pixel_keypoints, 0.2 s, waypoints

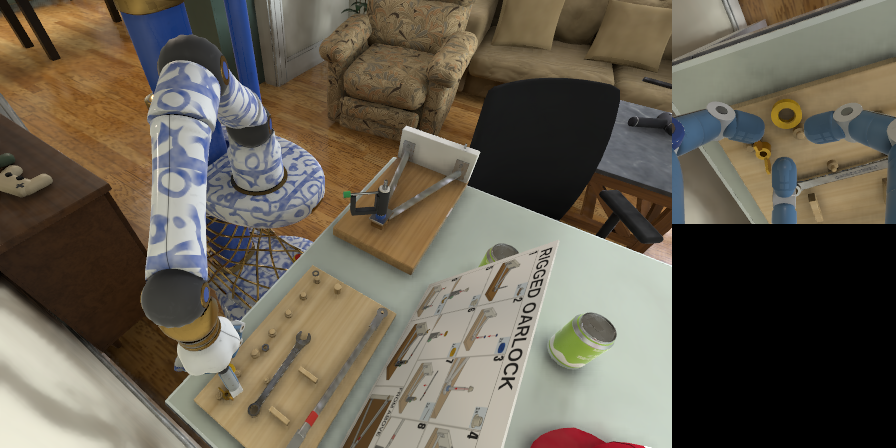R -197 255 596, -2 67 75, 99 -10 11, 31, tips 0 -23 133, 20 12 132, -20 12 133. Base. Camera 1407, 2 -67 -74

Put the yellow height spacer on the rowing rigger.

R373673516375718512406710513i500500501m499500500 B500500500
